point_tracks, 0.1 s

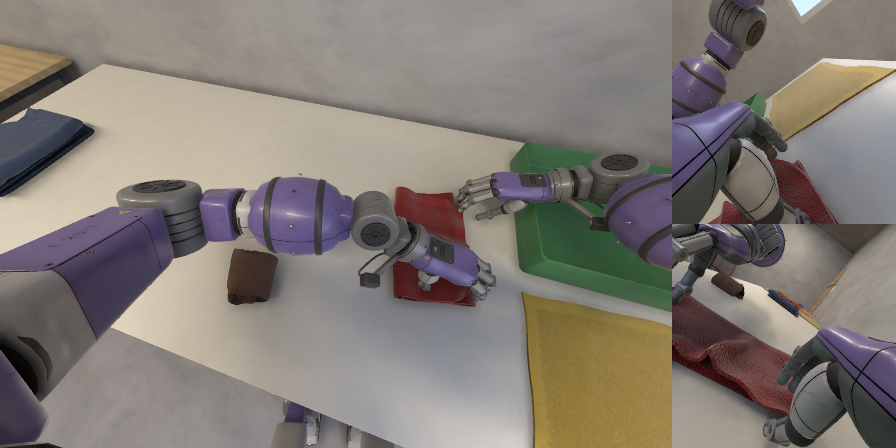R 311 -29 543, -41 40 82, -89 -39 -26, 40, tips 15 19 125, 21 75 125, 4 74 125, -13 75 122. L 214 122 443, 36 58 73, -89 -2 45, 70, tips 15 -4 124, 21 -89 125, 4 -89 125, -12 -90 122. Base. Head 5 58. Camera 483, 0 -53 -85
0: (527.7, 181.6, 0.445)
1: (480.8, 215.6, 0.551)
2: (461.3, 205.0, 0.535)
3: (0.015, 0.019, 0.125)
4: (0.021, 0.075, 0.125)
5: (0.004, 0.074, 0.125)
6: (-0.013, 0.075, 0.122)
10: (449.9, 258.1, 0.355)
11: (424.4, 284.9, 0.463)
12: (478.5, 292.2, 0.422)
13: (0.015, -0.004, 0.124)
14: (0.021, -0.089, 0.125)
15: (0.004, -0.089, 0.125)
16: (-0.012, -0.090, 0.122)
base: (0.000, 0.000, 0.000)
head: (0.088, 1.012)

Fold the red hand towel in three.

0: (523.2, 185.5, 0.453)
1: (477.9, 218.3, 0.559)
2: (458.7, 208.0, 0.543)
3: (0.015, 0.020, 0.125)
4: (0.022, 0.075, 0.125)
5: (0.003, 0.075, 0.125)
10: (449.7, 258.1, 0.355)
11: (424.1, 284.9, 0.464)
12: (478.7, 292.3, 0.422)
13: (0.016, -0.004, 0.124)
14: (0.021, -0.090, 0.125)
16: (-0.012, -0.089, 0.122)
